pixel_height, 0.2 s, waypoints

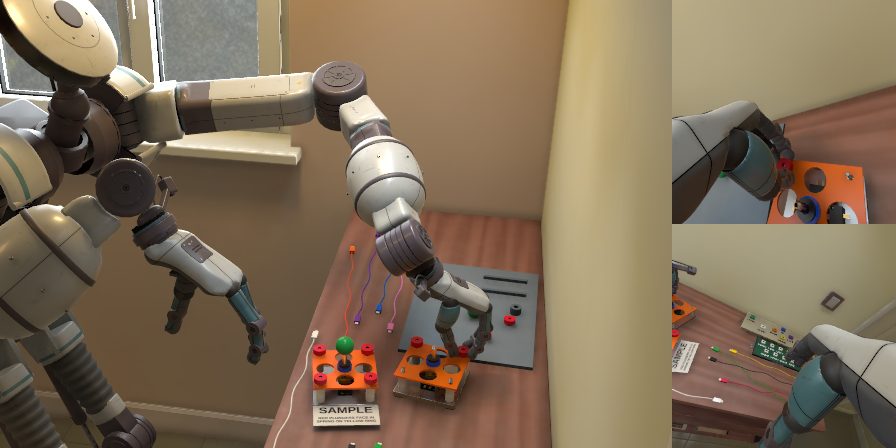R -170 741 1108, 0 100 0, 92 0 -40, 119, tips 21 -14 152, 30 130 154, 6 130 155. L 251 987 1441, 1 100 1, -97 1 -24, 12, tips 21 -41 152, 34 -74 155, 9 -74 154. Base. Camera 1059, 0 45 89, 100 -1 0

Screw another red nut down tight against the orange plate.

R214333319500500500500 L462346072500524500488t502486496i498510497m500506497
